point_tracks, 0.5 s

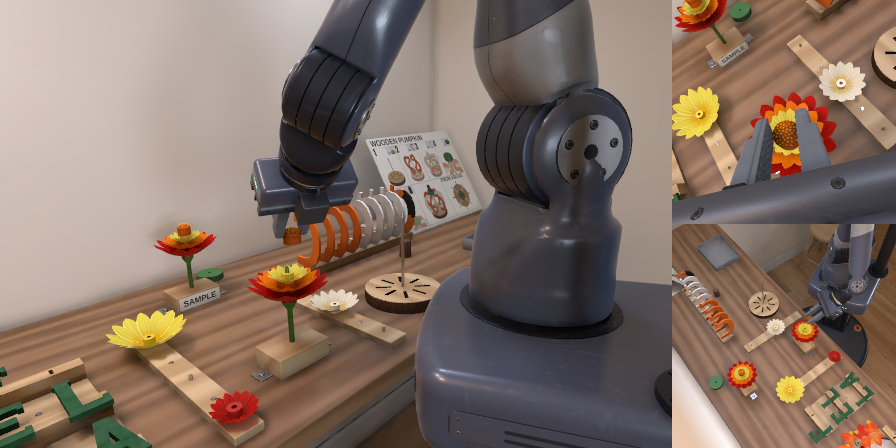R -59 3 582, -24 51 83, 93 -14 35, 23. Base. Camera 1154, -4 -97 -25
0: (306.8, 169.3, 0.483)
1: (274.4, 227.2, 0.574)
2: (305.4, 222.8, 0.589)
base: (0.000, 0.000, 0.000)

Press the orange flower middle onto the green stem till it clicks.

0: (310.8, 197.8, 0.474)
1: (284.4, 251.5, 0.569)
2: (299.0, 248.9, 0.576)
